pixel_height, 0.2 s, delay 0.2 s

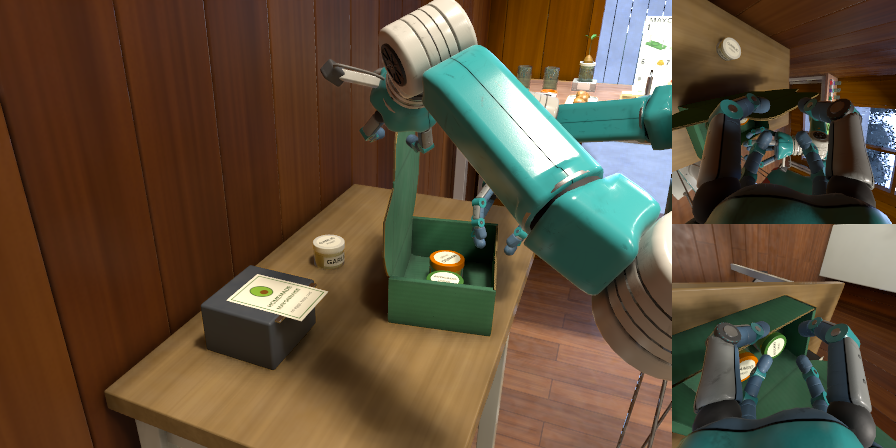R 229 383 753, -34 72 -61, -78 -57 -24, 46, tips 0 -30 123, 30 0 123, 0 30 123, -29 0 123. L 77 190 715, -2 54 84, -52 -73 45, 46, tips 0 30 123, 29 0 123, 0 -29 123, -29 0 123. Base. Camera 486, -1 42 91, 100 2 0

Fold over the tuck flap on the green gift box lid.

R495239104500500500501t500500500i500500500m500500500r500500499 L398106307501496489500t500500500i501500501m500499500r499500501 B500500500
